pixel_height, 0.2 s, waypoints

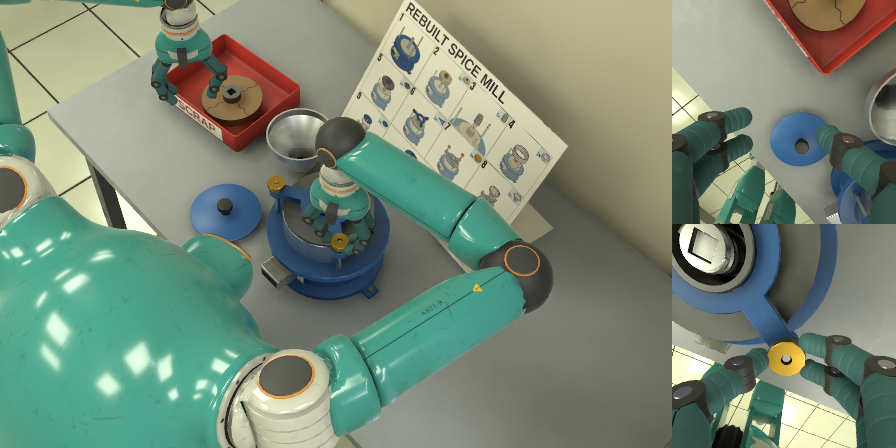R 17 1209 812, 0 100 0, 95 0 -33, 21, tips 0 -19 145, 12 19 146, -12 19 146. L -236 1179 1095, 0 100 1, 100 0 7, 49, tips 0 34 145, 12 -32 147, -12 -32 146. Base. Camera 1382, 1 82 57, 100 -1 0

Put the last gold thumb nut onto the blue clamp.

R338238173500485500503t500498500i500502500m500502500 L191091203500500500501t500500500i500500499m500500500 B500500500
